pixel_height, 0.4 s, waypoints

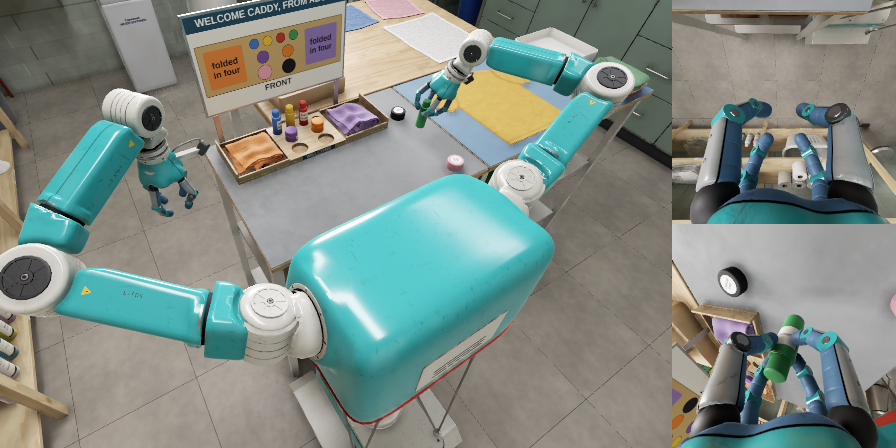R 271 628 938, -36 92 16, -24 8 -97, 22, tips 0 -18 123, 20 0 123, 0 18 123, -18 0 122. L -319 589 532, 1 100 0, 97 -1 -24, 40, tips 0 27 123, 27 0 123, 0 -27 123, -27 0 123. Base. Camera 747, 2 78 63, 100 -2 0

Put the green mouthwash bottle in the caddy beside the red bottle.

R368098122497500495485t500511495i484500492m500484492r514500493 L175201158500500500501t500501500i501500501m500500500r500500500
